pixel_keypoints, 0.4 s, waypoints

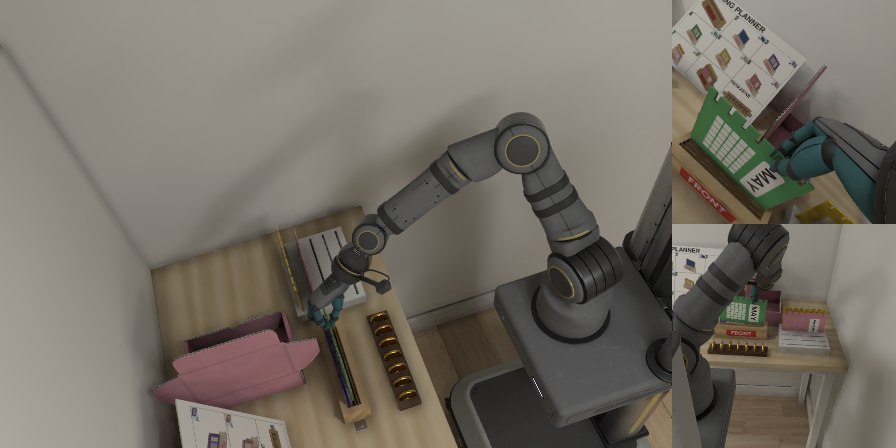R -14 195 1371, 8 74 67, -94 29 -20, 0, tips 13 34 105, 18 46 105, 4 45 105. Base. Camera 2195, -12 -57 -82

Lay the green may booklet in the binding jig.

R486586503496645503487649503t500510496i499495498m500496498 B500500500
